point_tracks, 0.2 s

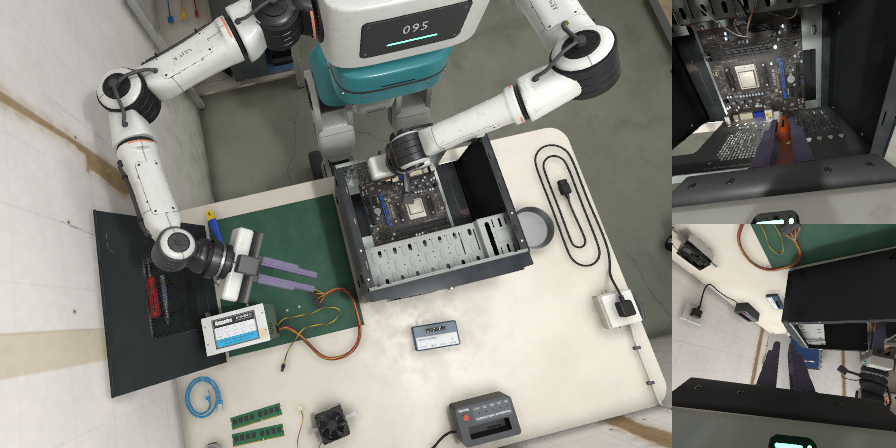R -55 113 777, 84 27 47, 19 -96 22, 16. L 131 -126 1003, -4 6 100, -97 25 -5, 20. Base. Camera 1802, -1 -22 -97
0: (250.5, 266.8, 0.720)
1: (305.4, 288.8, 0.773)
2: (309.0, 271.1, 0.781)
10: (395.0, 164.2, 0.883)
11: (378.6, 175.8, 1.002)
12: (393.6, 171.9, 1.004)
base: (0.000, 0.000, 0.000)

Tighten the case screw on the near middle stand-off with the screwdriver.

10: (394.7, 163.9, 0.883)
11: (383.2, 176.4, 1.002)
12: (389.0, 171.3, 1.003)
